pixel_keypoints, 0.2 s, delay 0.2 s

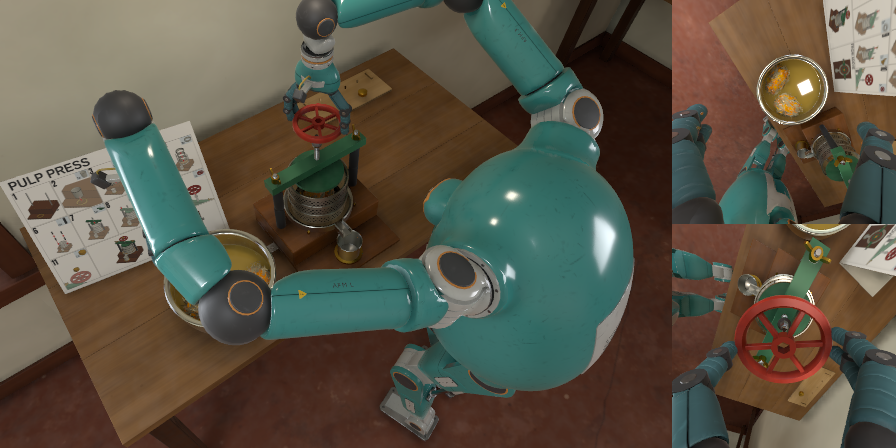R -38 -219 1037, -2 57 82, -92 -34 21, 101, tips 0 -61 146, 12 57 147, -12 58 147. L -292 -12 861, -2 56 83, -13 -82 55, 126, tips 0 88 137, 12 -87 139, -12 -87 139. Base. Camera 1104, 2 -56 -83

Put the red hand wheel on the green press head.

R479294521502371521457349518t500534499i500474500m500474500 L312422500t500499501i500501500m500501500 B500500500
